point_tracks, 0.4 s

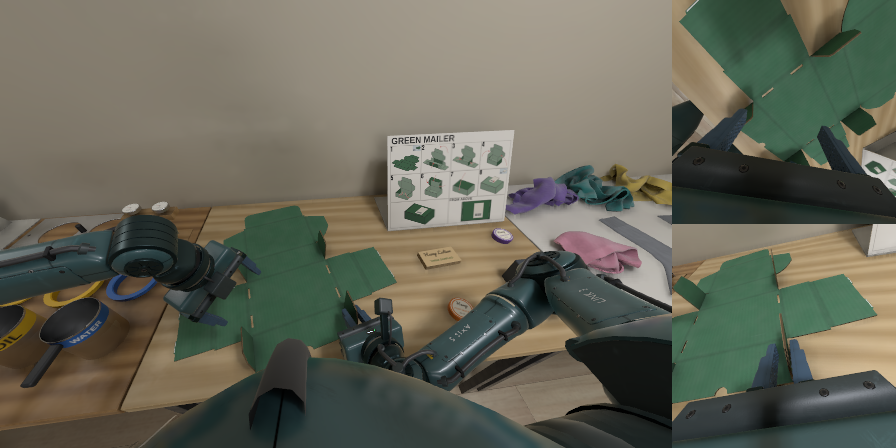R 35 201 505, -30 -13 94, 94 -23 27, 18. L -196 140 448, 19 54 82, 44 -79 42, 99. Base. Head -10 43. Camera 535, 0 -73 -68
0: (376.0, 347.2, 0.392)
1: (343.0, 315.1, 0.500)
2: (358.3, 309.5, 0.510)
10: (195.3, 271.0, 0.350)
11: (254.8, 267.0, 0.474)
12: (217.2, 322.1, 0.423)
base: (0.000, 0.000, 0.000)
head: (-0.176, 0.750)

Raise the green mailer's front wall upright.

0: (375.8, 350.5, 0.391)
1: (347.4, 313.8, 0.502)
2: (355.7, 310.9, 0.507)
10: (212.4, 241.9, 0.381)
11: (245.2, 246.9, 0.513)
12: (231.0, 299.4, 0.443)
head: (-0.173, 0.749)
